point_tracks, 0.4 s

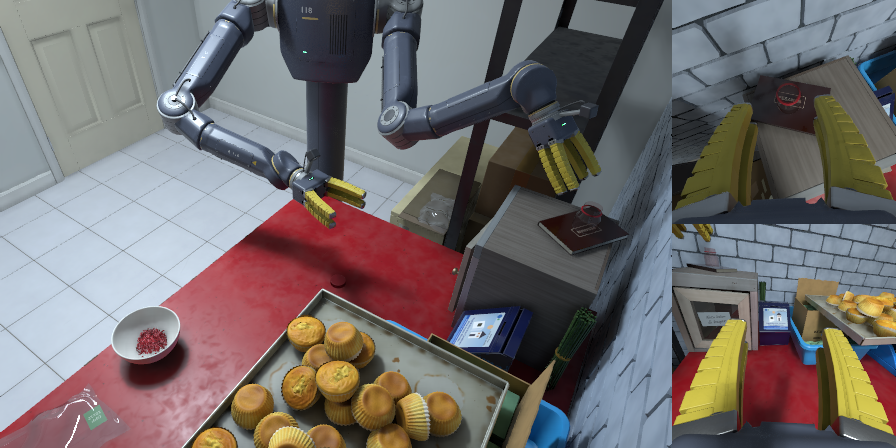R 30 -33 1108, 72 46 -51, -69 45 -56, 85. L 526 -90 1000, 45 89 0, -77 39 -50, 72. Camera 956, 3 -76 -65
0: (312.6, 188.0, 1.170)
1: (362.0, 199.9, 1.138)
2: (332.2, 219.0, 1.078)
10: (553.5, 131.6, 0.999)
11: (567.6, 188.7, 0.977)
12: (589.0, 174.0, 1.023)

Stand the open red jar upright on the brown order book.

0: (312.6, 188.0, 1.170)
1: (361.9, 199.9, 1.137)
2: (332.2, 219.0, 1.078)
10: (542.9, 116.8, 1.002)
11: (555.0, 175.2, 0.987)
12: (575.2, 158.0, 1.042)
